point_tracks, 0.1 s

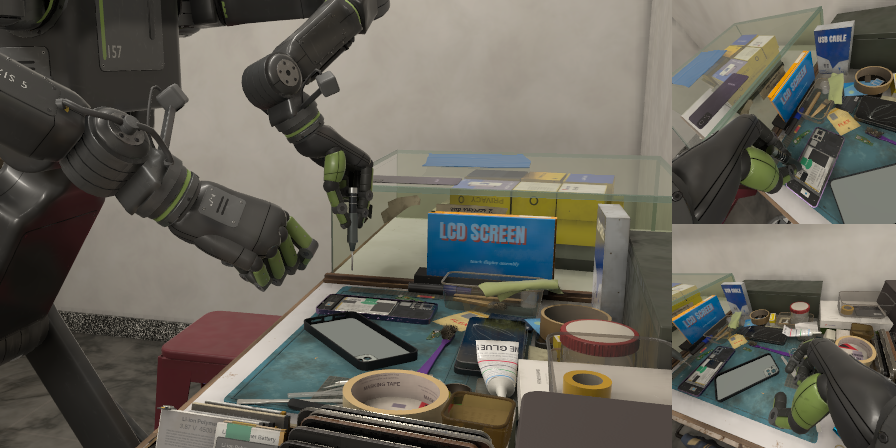R -69 48 816, 20 62 76, 95 5 -29, 17, tips 17 24 107, 17 70 108, 6 44 74, -10 40 66, -21 39 59. L 23 -8 1067, 9 100 -4, -80 5 -60, 2, tips 17 -34 124, 16 -56 126, 6 -45 62, -10 -44 55, -20 -38 54. Base. Camera 349, -1 -98 -21
0: (238.1, 196.0, 0.724)
1: (255.4, 265.9, 0.821)
2: (287.1, 268.3, 0.810)
3: (0.017, 0.024, 0.107)
4: (0.017, 0.070, 0.108)
5: (0.006, 0.044, 0.074)
6: (-0.010, 0.040, 0.066)
7: (-0.021, 0.039, 0.059)
10: (343.5, 133.9, 1.071)
11: (345.3, 217.9, 1.060)
12: (357.2, 217.2, 1.073)
13: (0.017, -0.034, 0.124)
14: (0.016, -0.056, 0.126)
15: (0.006, -0.045, 0.062)
16: (-0.010, -0.044, 0.055)
17: (-0.020, -0.038, 0.054)
base: (0.000, 0.000, 0.000)

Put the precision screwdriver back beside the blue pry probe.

0: (283.4, 193.9, 0.754)
1: (294.2, 261.6, 0.851)
2: (325.6, 263.8, 0.840)
3: (0.017, 0.025, 0.107)
4: (0.017, 0.069, 0.108)
5: (0.006, 0.044, 0.073)
7: (-0.021, 0.040, 0.059)
10: (353.6, 146.1, 1.056)
11: (351.4, 225.7, 1.012)
12: (364.1, 227.5, 1.021)
13: (0.018, -0.052, 0.118)
14: (0.020, -0.036, 0.118)
17: (-0.020, -0.038, 0.055)
